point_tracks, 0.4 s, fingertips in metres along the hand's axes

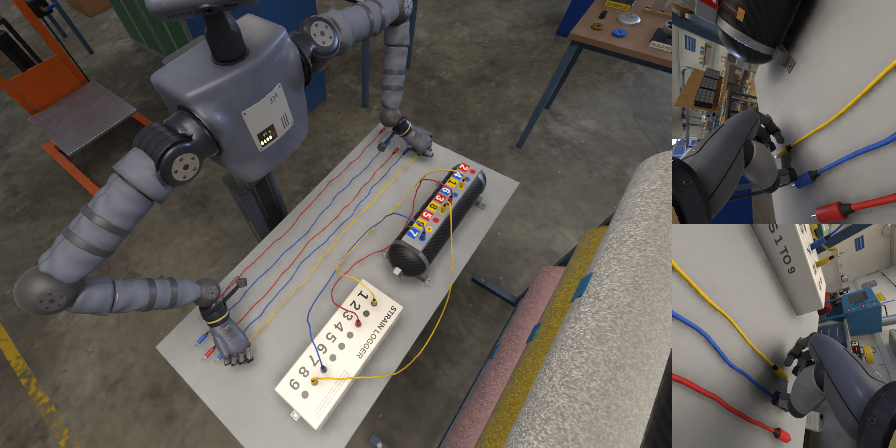R -278 369 941, -18 77 61, 77 50 -39, 10, tips 17 29 106, 18 65 108, 6 43 74, -10 40 66, -21 39 59. L 324 -271 1283, 32 18 93, -81 -45 37, 10, tips 18 -29 106, 18 -63 107, 6 -44 74, -10 -40 66, -21 -39 59. Base. Camera 978, -8 -52 -85
0: (236.2, 329.9, 0.868)
1: (232.6, 351.1, 0.947)
2: (239.6, 358.1, 0.935)
3 thumb: (0.017, 0.029, 0.106)
4 index: (0.018, 0.065, 0.108)
5 middle: (0.006, 0.043, 0.074)
6 ring: (-0.010, 0.040, 0.066)
7 little: (-0.021, 0.039, 0.059)
10: (416.6, 139.3, 1.171)
11: (416.2, 150.7, 1.288)
12: (423.2, 153.7, 1.277)
13 thumb: (0.018, -0.029, 0.106)
14 index: (0.018, -0.063, 0.107)
15 middle: (0.006, -0.044, 0.074)
16 ring: (-0.010, -0.040, 0.066)
17 little: (-0.021, -0.039, 0.059)
base: (0.000, 0.000, 0.000)

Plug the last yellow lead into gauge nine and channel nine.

0: (237.7, 330.7, 0.877)
1: (233.9, 351.7, 0.956)
2: (240.9, 358.6, 0.944)
4 index: (0.018, 0.064, 0.108)
6 ring: (-0.010, 0.040, 0.065)
7 little: (-0.021, 0.039, 0.060)
10: (415.4, 139.9, 1.177)
11: (415.1, 151.2, 1.294)
12: (422.1, 154.1, 1.283)
13 thumb: (0.018, -0.029, 0.107)
14 index: (0.018, -0.065, 0.108)
15 middle: (0.006, -0.044, 0.075)
16 ring: (-0.010, -0.041, 0.066)
